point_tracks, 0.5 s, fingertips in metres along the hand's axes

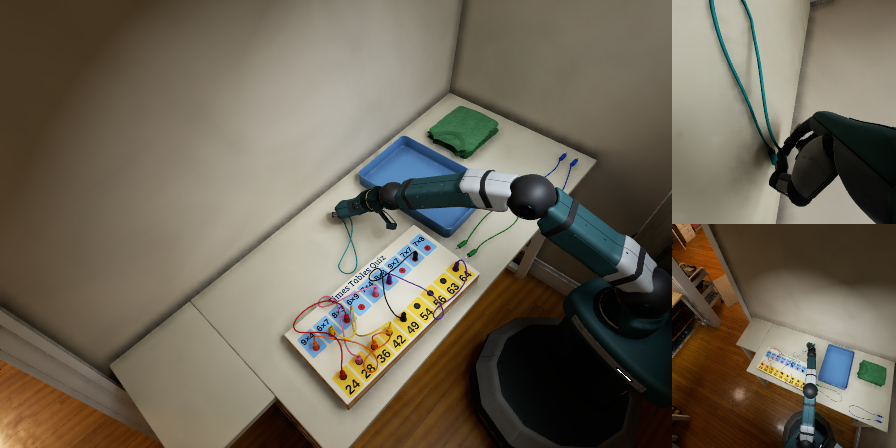R 34 -44 1373, -6 -3 100, -98 20 -5, 0, tips 18 36 106, 19 58 108, 6 44 63. Base. Camera 1098, -8 -61 -79
0: (349.1, 208.9, 1.254)
1: (348.8, 208.6, 1.374)
2: (342.5, 209.8, 1.373)
3 thumb: (0.018, 0.036, 0.106)
4 index: (0.019, 0.058, 0.108)
5 middle: (0.006, 0.044, 0.063)
base: (0.000, 0.000, 0.000)

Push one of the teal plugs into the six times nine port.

0: (348.5, 200.6, 1.177)
1: (347.6, 207.4, 1.297)
2: (340.9, 207.5, 1.295)
3 thumb: (0.019, 0.043, 0.102)
4 index: (0.020, 0.049, 0.103)
